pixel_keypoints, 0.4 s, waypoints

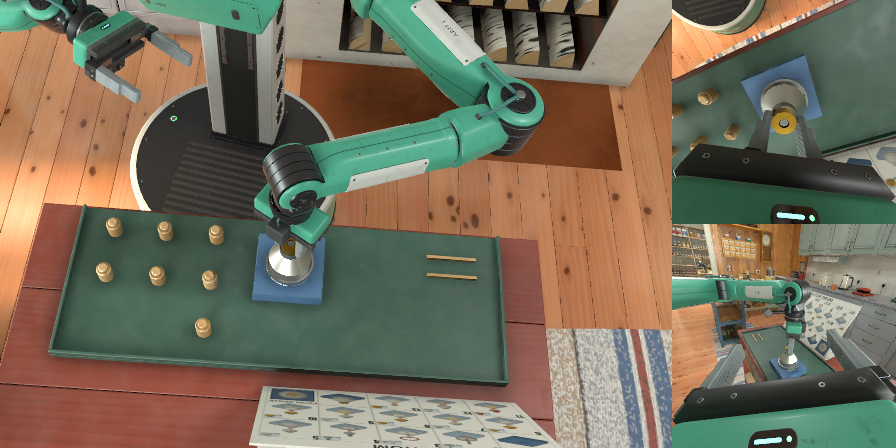R -268 -226 1149, 82 55 -15, -50 58 -64, 110. L -75 32 1243, -7 47 88, 82 52 -21, 31. Base. Camera 1233, 7 -48 -88

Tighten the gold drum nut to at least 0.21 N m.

R263217500 L455474500471543499437510502 B500500500
